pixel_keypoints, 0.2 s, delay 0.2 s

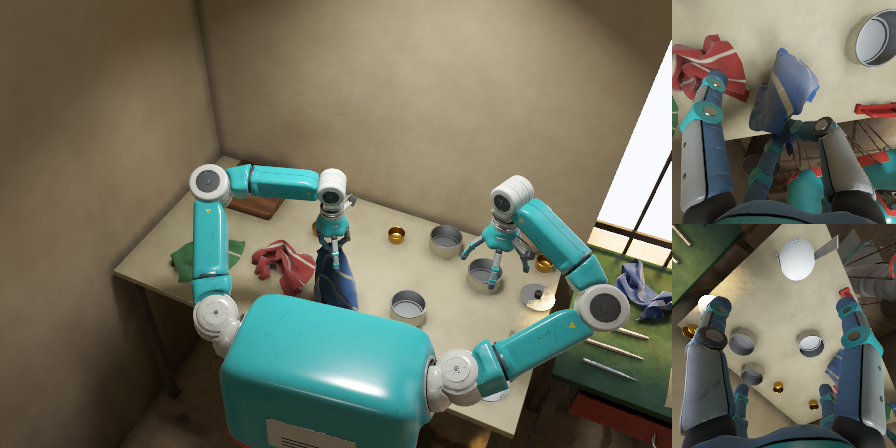R 377 90 1490, 0 71 71, -96 -19 20, 126, tips 0 -73 123, 72 0 123, 0 72 123, -72 0 123. L -10 63 1662, 0 71 71, 99 -10 11, 0, tips 0 10 121, 75 0 122, 0 -2 124, -75 0 122. Base. Camera 1460, 0 -71 -71

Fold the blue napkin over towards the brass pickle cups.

R666502500 L499488532503533530495535530t500471475i500500500m500541447r500500500
